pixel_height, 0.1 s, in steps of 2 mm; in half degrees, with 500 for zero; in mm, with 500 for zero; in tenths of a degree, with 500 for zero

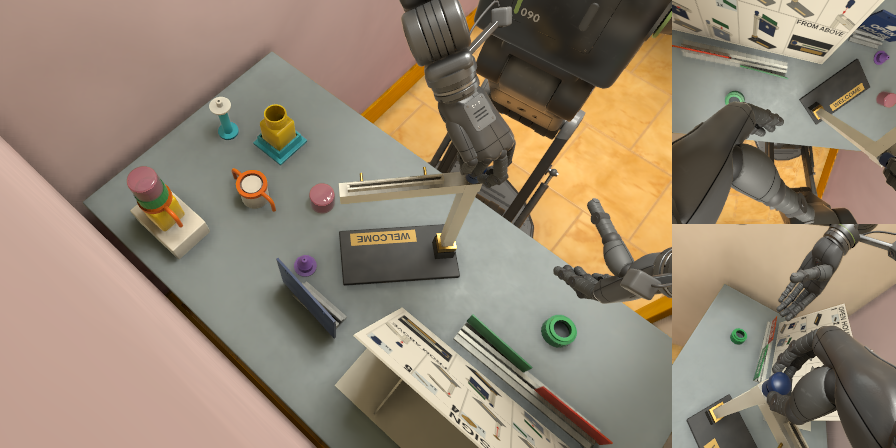R 212 653 406, 8 100 -3, 60 -7 -80, 21, tips 16 28 124, 24 63 126, 6 65 125, -10 42 56, -22 42 51. L 341 661 283, -24 44 86, 10 -87 48, 96, tips 15 12 123, 21 -106 124, 4 -106 125, -13 -107 122, -28 -104 102. Base. Camera 1826, 0 90 43, 100 0 0

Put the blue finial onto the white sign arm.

R478164586500499500501t500499500i500501500m500501500r500500500l501499500 L578241583500500500500 B500500500
